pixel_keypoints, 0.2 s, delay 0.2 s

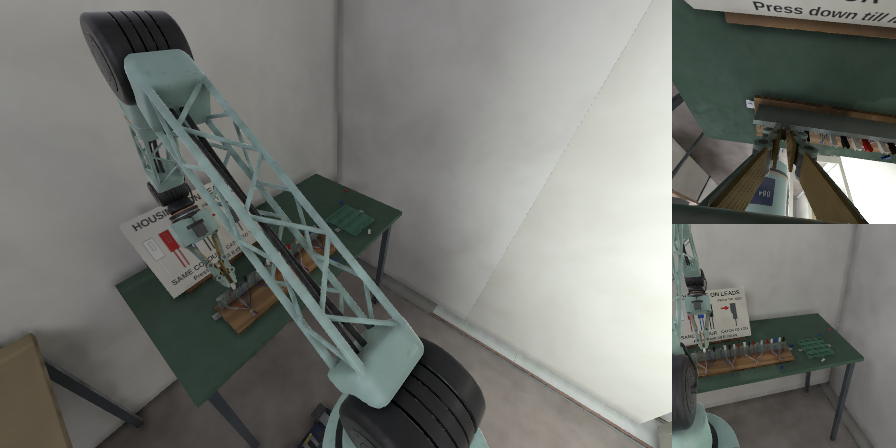R -364 186 899, 44 86 24, 64 -49 59, 10. Camera 820, 0 -76 -65

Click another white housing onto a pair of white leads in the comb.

R373540507390586511396580504
